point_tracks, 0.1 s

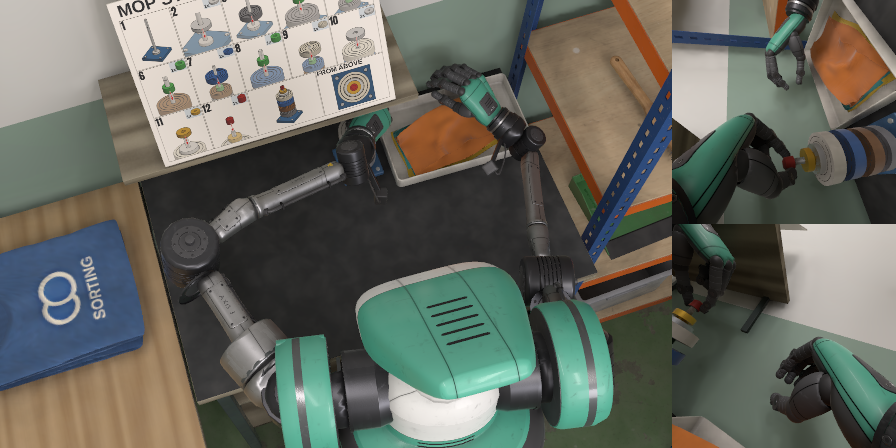R 208 -282 1845, -76 -33 55, -28 -60 -75, 20, tips 15 29 124, 21 64 125, 4 65 125, -12 64 122, -28 67 109. L 43 -212 1754, -39 -27 88, -78 60 -16, 6, tips 15 -31 124, 16 -59 125, 7 -45 63, -10 -43 56, -22 -42 51. Base. Camera 1709, -4 -41 -91
0: (483.7, 102.6, 1.778)
1: (436.3, 94.6, 1.860)
2: (432.6, 80.8, 1.830)
3: (0.015, 0.029, 0.124)
4: (0.021, 0.064, 0.125)
5: (0.004, 0.065, 0.125)
6: (-0.012, 0.064, 0.122)
7: (-0.028, 0.067, 0.109)
10: (383.0, 127.0, 1.648)
11: (351.6, 120.3, 1.752)
12: (361.7, 112.7, 1.756)
13: (0.015, -0.031, 0.124)
14: (0.016, -0.059, 0.125)
15: (0.007, -0.045, 0.063)
16: (-0.010, -0.043, 0.056)
17: (-0.022, -0.042, 0.051)
base: (0.000, 0.000, 0.000)

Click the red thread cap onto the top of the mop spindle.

0: (483.8, 102.6, 1.778)
1: (436.4, 94.6, 1.860)
2: (432.6, 80.8, 1.830)
3: (0.015, 0.029, 0.125)
6: (-0.012, 0.065, 0.122)
10: (383.0, 127.5, 1.651)
11: (352.7, 119.9, 1.755)
12: (360.6, 114.0, 1.758)
13: (0.016, -0.038, 0.122)
14: (0.017, -0.052, 0.123)
15: (0.007, -0.044, 0.063)
16: (-0.010, -0.042, 0.057)
17: (-0.022, -0.041, 0.052)
